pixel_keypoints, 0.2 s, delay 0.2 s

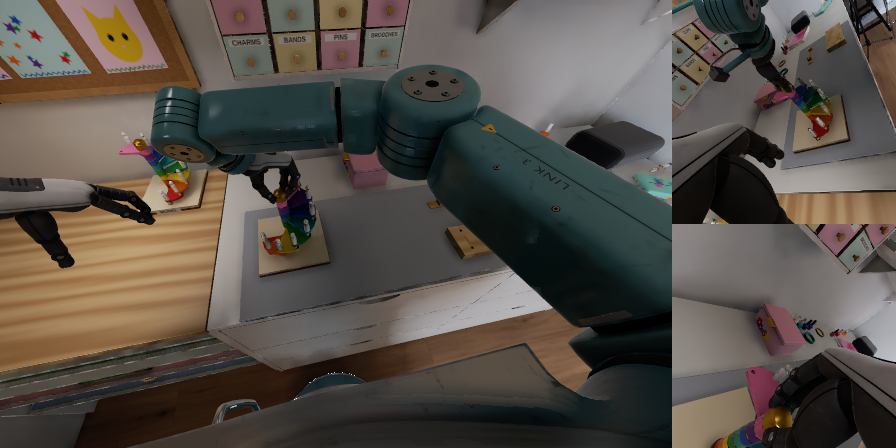R -122 -66 488, 0 62 79, 70 -56 44, 17, tips 13 30 124, 24 60 125, 6 63 125. L -371 22 372, 0 61 79, -68 58 -45, 96, tips 15 12 123, 21 -106 124, 4 -106 125. Base. Head -12 52. Camera 537, 0 -62 -79

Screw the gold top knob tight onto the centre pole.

R429378496437457503446449489t506523492i498489496m499487494 L197435498 B500500500 E500500
